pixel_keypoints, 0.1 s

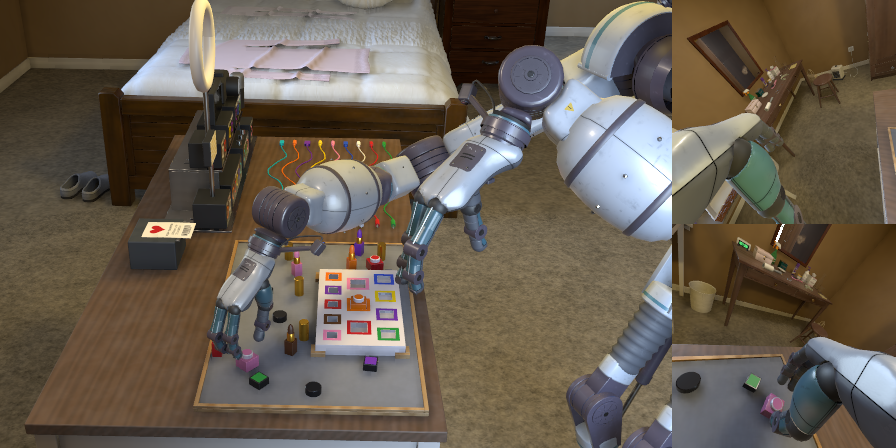R -170 219 1514, -2 89 46, -68 33 -66, 44, tips 21 26 153, 34 90 155, 9 90 154. L 146 44 1078, -1 89 46, 74 -30 60, 119, tips 22 14 152, 30 -130 154, 6 -130 154. Camera 962, 2 -89 -46

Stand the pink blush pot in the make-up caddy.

R407600505421672503399691506t500500500i500500500m500500500 L614425500
